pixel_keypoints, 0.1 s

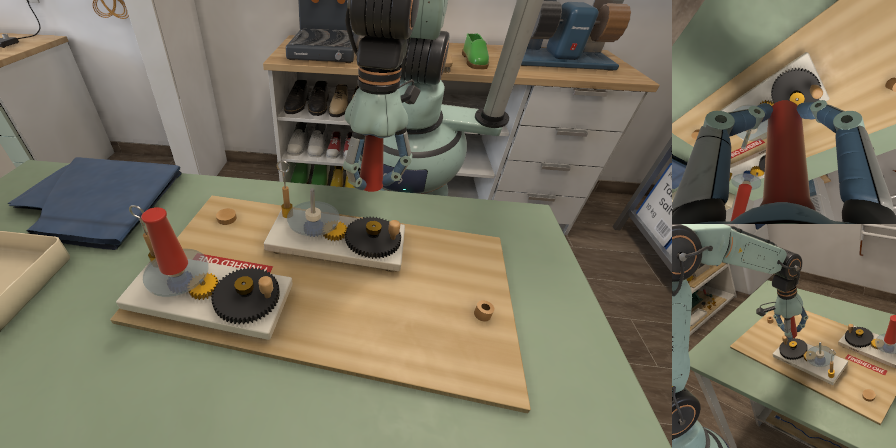R 60 -82 620, -1 77 64, 27 62 -74, 33, tips 0 -23 146, 22 13 146, -22 13 146. Base. Camera 1318, 1 -76 -65

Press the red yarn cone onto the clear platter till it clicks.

R505318486500414480506432496t500517492i480488489m521487489 B500500500
